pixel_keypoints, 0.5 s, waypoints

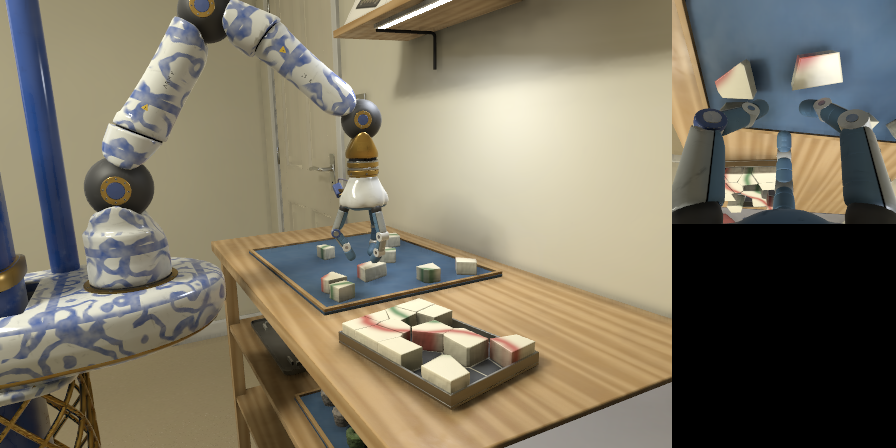R 58 55 913, 5 98 19, 100 -5 3, 38, tips 0 -27 147, 23 14 146, -23 14 147. Base. Camera 310, -4 -98 -19

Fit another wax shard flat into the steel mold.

R493443685481520681509518681t500500500i500500500m500500500 B500500500
